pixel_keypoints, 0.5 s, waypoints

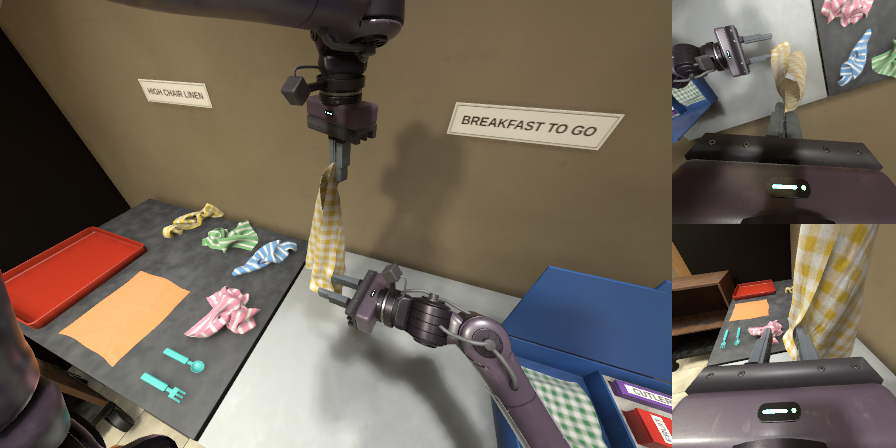R -15 135 496, -85 -16 51, 50 -56 66, 34. L 7 -94 416, 0 76 65, -70 -46 54, 2. Base. Head 12 40. Camera 689, 0 -76 -64

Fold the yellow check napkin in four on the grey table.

R543625531 L503315500499421496506425503
